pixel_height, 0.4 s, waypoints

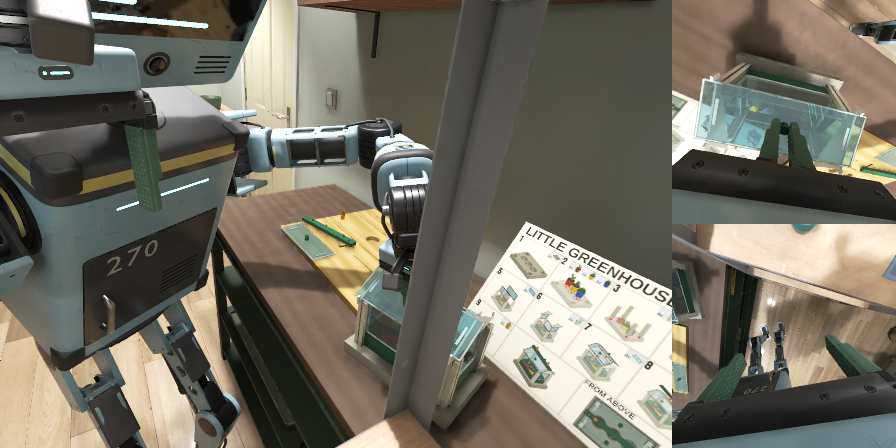R -189 134 251, 0 100 0, -50 0 -86, 110. L 168 409 526, 18 97 18, -71 0 70, 13. Base. Camera 600, 3 44 90, 100 -7 0

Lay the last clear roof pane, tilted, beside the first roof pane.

R076219467 L413301194500500500510 B500500500
